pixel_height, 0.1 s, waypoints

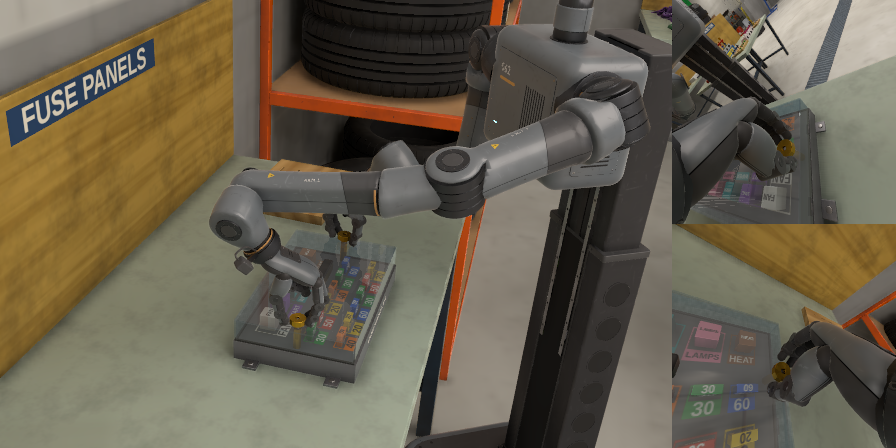R 59 773 1436, 0 100 0, -71 0 70, 36, tips 20 19 123, 26 72 124, 6 72 124, -13 40 67. L -25 768 1116, 0 100 0, -98 0 -20, 27, tips 16 -23 123, 25 -66 125, 6 -68 125, -13 -42 56. Base. Camera 872, 2 46 89, 100 -5 0

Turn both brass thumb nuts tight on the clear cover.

R343234098500499501487t498512499i500496500m500495499r500500498 L297317104500500500509t501502501i501492499m500493500r500502506
